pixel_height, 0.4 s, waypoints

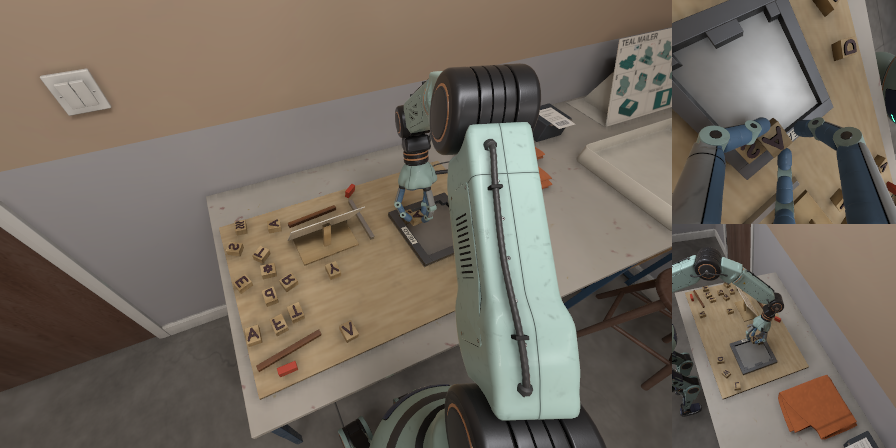R 225 634 525, 18 90 -40, -61 -22 -76, 35, tips 0 -27 146, 19 11 144, -24 15 146. Base. Camera 711, 0 79 62, 100 0 0

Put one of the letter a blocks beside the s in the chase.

R416219058501503500485t500504499i500500500m505493498 B500500500
